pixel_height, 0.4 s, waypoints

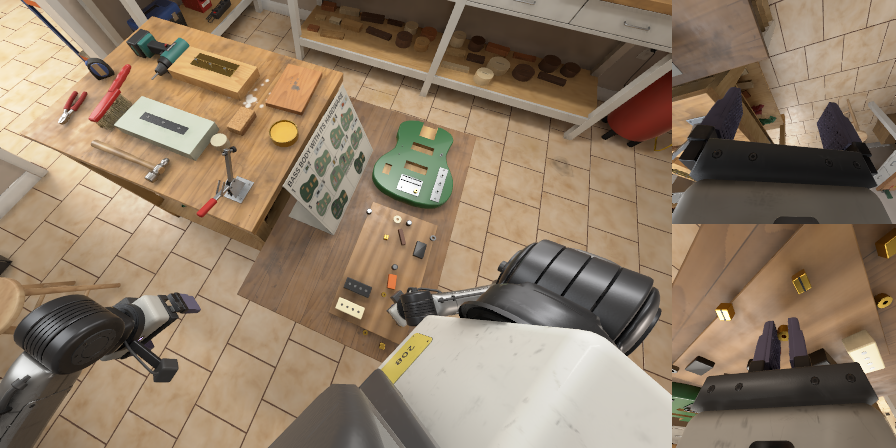R 199 749 -5, 0 100 0, -79 0 -62, 14. L -338 493 -32, 0 100 0, -75 0 -66, 94. Base. Camera 808, 0 94 34, 100 0 0

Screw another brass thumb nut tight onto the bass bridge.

R402274089500485500486 L168321315 B500500500
